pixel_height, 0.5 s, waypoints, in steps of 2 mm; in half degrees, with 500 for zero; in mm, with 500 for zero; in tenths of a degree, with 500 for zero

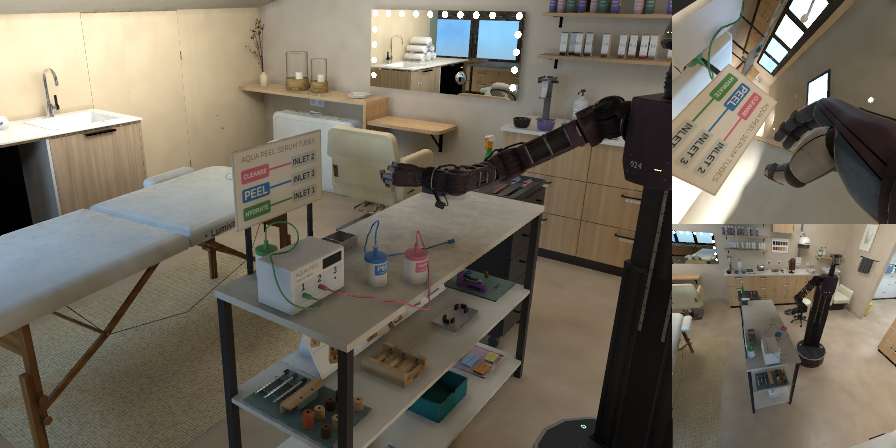R 153 485 1683, -47 2 88, -88 -7 -47, 26, tips 12 20 105, 20 59 106, 5 58 106, -8 34 55, -18 33 50. Base. Camera 1713, 0 35 94, 100 0 0

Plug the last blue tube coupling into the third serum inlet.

R407183599445470464499t500500500i500501500m500500500r500500499l500500500 B500500500
